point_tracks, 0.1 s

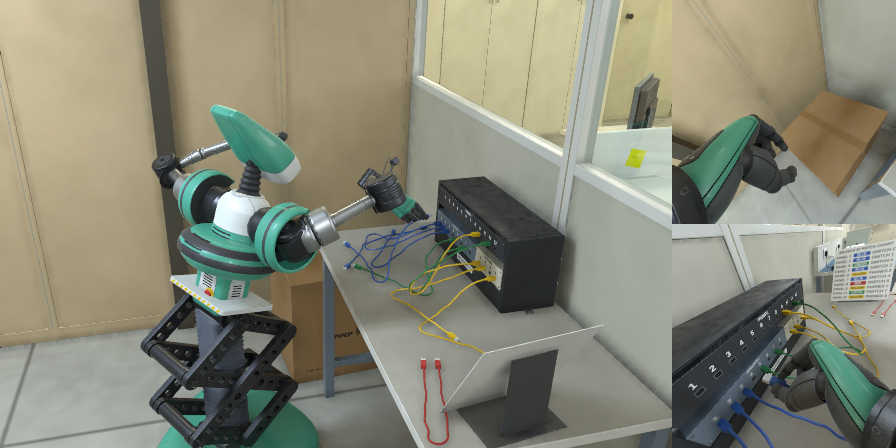R 293 -28 2119, 67 49 55, 43 35 -83, 1, tips 18 35 124, 16 58 126, 6 45 63, -10 43 56, -22 42 51. L -225 -182 2392, 22 90 38, -10 41 -91, 14, tips 15 -27 124, 15 -68 126, 6 -43 74, -10 -40 66, -21 -39 59. Base. Camera 1776, 0 -91 -41
0: (400.1, 196.4, 2.052)
1: (420.2, 213.8, 2.127)
2: (423.6, 215.9, 2.110)
3: (0.018, 0.035, 0.124)
4: (0.016, 0.058, 0.126)
5: (0.006, 0.045, 0.063)
6: (-0.010, 0.043, 0.056)
7: (-0.022, 0.042, 0.051)
10: (267.9, 145.4, 2.347)
11: (275.2, 176.7, 2.377)
12: (276.8, 173.7, 2.408)
13: (0.015, -0.027, 0.124)
14: (0.015, -0.068, 0.126)
15: (0.006, -0.043, 0.074)
16: (-0.010, -0.040, 0.066)
17: (-0.021, -0.039, 0.059)
base: (0.000, 0.000, 0.000)

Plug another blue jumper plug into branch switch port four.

0: (410.1, 203.3, 2.079)
1: (429.9, 223.4, 2.145)
2: (432.6, 225.5, 2.128)
3: (0.021, 0.058, 0.114)
4: (0.020, 0.034, 0.115)
5: (0.006, 0.045, 0.064)
6: (-0.010, 0.043, 0.055)
7: (-0.021, 0.041, 0.052)
10: (267.9, 145.3, 2.347)
11: (275.1, 176.7, 2.377)
12: (276.8, 173.7, 2.408)
13: (0.015, -0.026, 0.124)
